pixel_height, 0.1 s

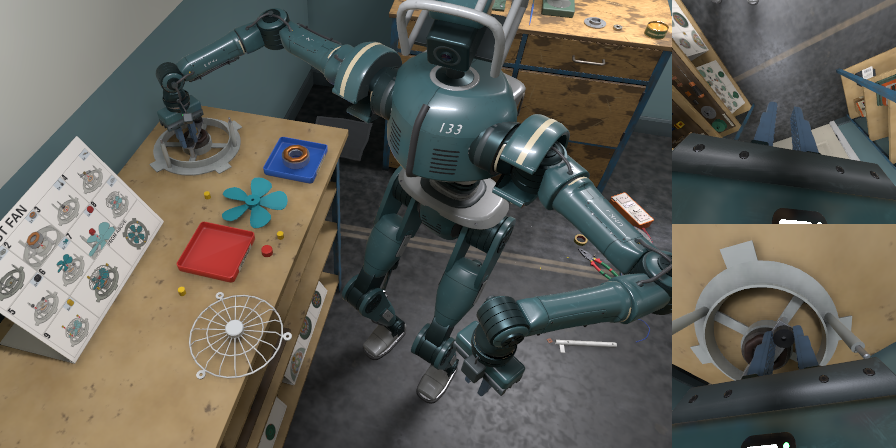R -441 996 1202, 0 100 0, -73 0 -68, 25. L 237 917 426, 0 100 0, 59 0 -81, 20. Base. Camera 1065, -1 75 66, 100 2 0

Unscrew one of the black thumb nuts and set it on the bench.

R188139069499442501475 L477381149 B500500500
